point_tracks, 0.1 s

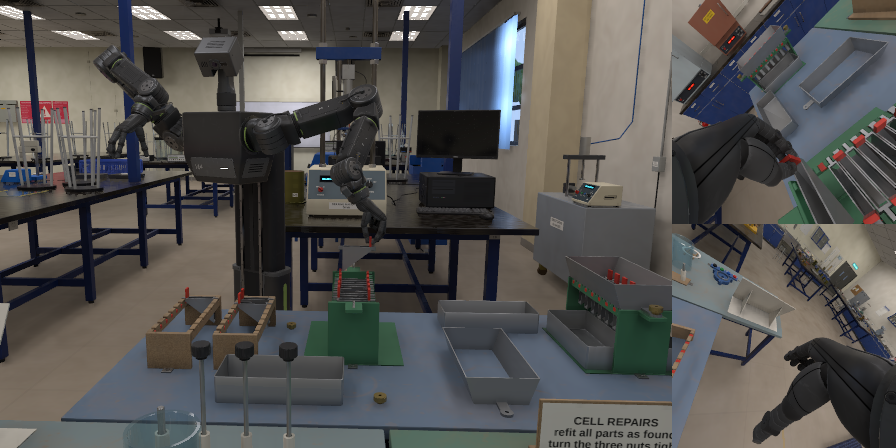R -585 -200 1520, -1 99 17, -54 14 -83, 81, tips 13 -10 103, 18 89 104, 3 90 105, -11 90 102, -24 88 86. L 98 45 1481, -15 97 17, -99 -15 1, 1, tips 13 -31 104, 20 -45 105, 6 -45 105, -9 -36 47, -18 -35 43. Base. Camera 562, 1 -99 -17
0: (128.2, 110.4, 1.500)
1: (145.4, 152.7, 1.562)
2: (115.1, 153.9, 1.479)
3: (0.013, -0.010, 0.103)
4: (0.018, 0.089, 0.104)
5: (0.003, 0.090, 0.105)
6: (-0.011, 0.090, 0.102)
7: (-0.024, 0.088, 0.086)
10: (377.0, 196.7, 1.461)
11: (366.4, 238.5, 1.481)
12: (374.0, 239.6, 1.481)
13: (0.013, -0.031, 0.104)
14: (0.020, -0.045, 0.105)
15: (0.006, -0.045, 0.105)
16: (-0.009, -0.036, 0.047)
17: (-0.018, -0.035, 0.043)
base: (0.000, 0.000, 0.000)

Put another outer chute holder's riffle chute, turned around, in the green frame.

0: (128.2, 110.4, 1.500)
1: (145.4, 152.8, 1.562)
2: (115.1, 153.9, 1.478)
10: (377.1, 200.4, 1.461)
11: (366.5, 242.0, 1.482)
12: (373.6, 243.1, 1.483)
13: (0.014, -0.046, 0.099)
14: (0.018, -0.038, 0.102)
15: (0.005, -0.038, 0.102)
